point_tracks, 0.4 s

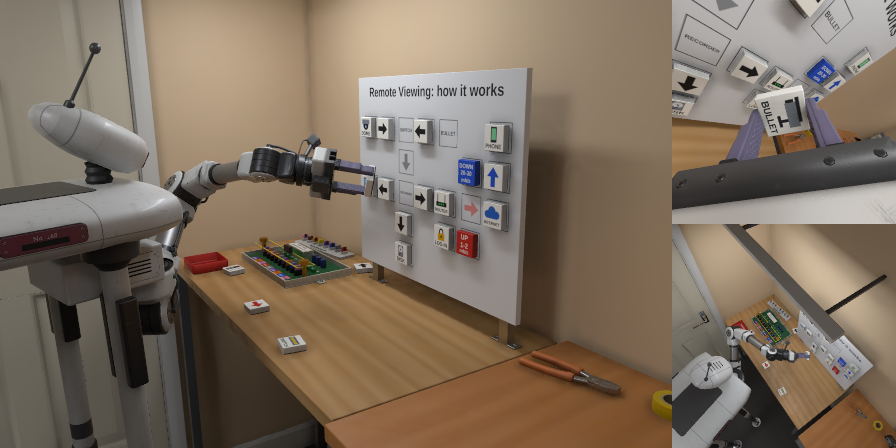R 67 -94 1235, 99 16 -2, 9 -67 -74, 49. Base. Camera 523, -3 -97 -23
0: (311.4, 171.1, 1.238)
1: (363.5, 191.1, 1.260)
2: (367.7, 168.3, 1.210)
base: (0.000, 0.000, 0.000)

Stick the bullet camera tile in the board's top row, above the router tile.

0: (333.0, 159.7, 1.191)
1: (386.6, 173.3, 1.225)
2: (390.5, 148.8, 1.192)
